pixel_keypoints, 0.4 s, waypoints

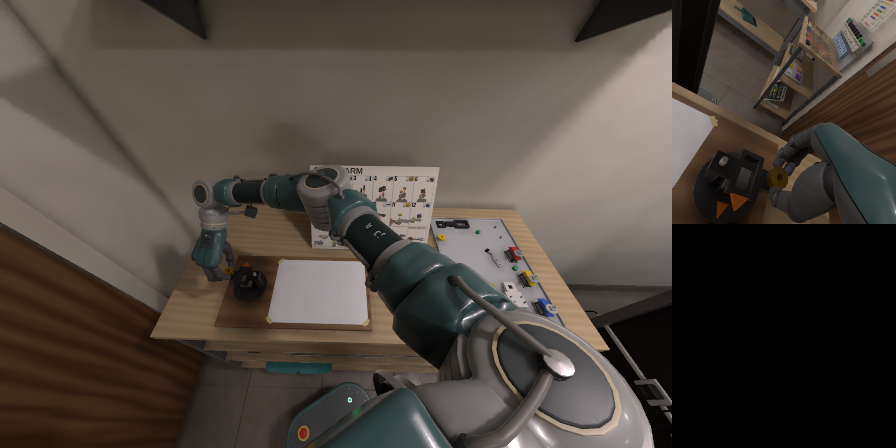R -308 130 636, 0 65 76, -19 75 -63, 19, tips 15 30 124, 24 64 125, 7 63 125, -10 42 56, -22 42 51. Base. Head -29 50. Camera 702, 0 -64 -77

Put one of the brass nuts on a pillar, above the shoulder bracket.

R374533506395563498389573515t502509497i499493498m500498499r500500500l500500500 B500500500 E500500
